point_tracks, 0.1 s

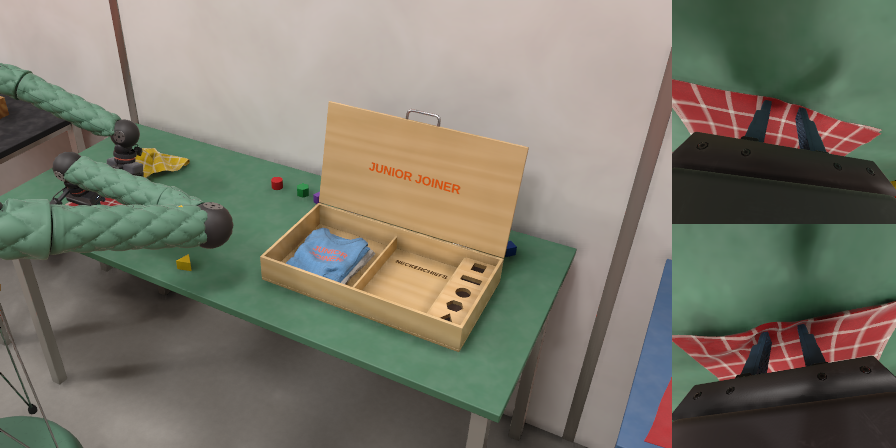R -732 -19 2090, 10 68 73, -89 -26 37, 38. L -673 -85 2187, -11 93 36, 89 25 -37, 35. Base. Camera 1172, 0 -83 -56
0: (80.0, 188.5, 2.003)
1: (102.0, 219.1, 2.080)
2: (87.4, 214.3, 2.101)
10: (124.0, 160.3, 2.144)
11: (130.8, 198.4, 2.177)
12: (117.2, 194.3, 2.198)
base: (0.000, 0.000, 0.000)

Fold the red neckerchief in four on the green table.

0: (80.2, 189.6, 2.006)
1: (101.8, 220.1, 2.082)
2: (88.0, 215.6, 2.103)
10: (124.0, 161.5, 2.146)
11: (130.7, 199.5, 2.179)
12: (117.5, 195.5, 2.200)
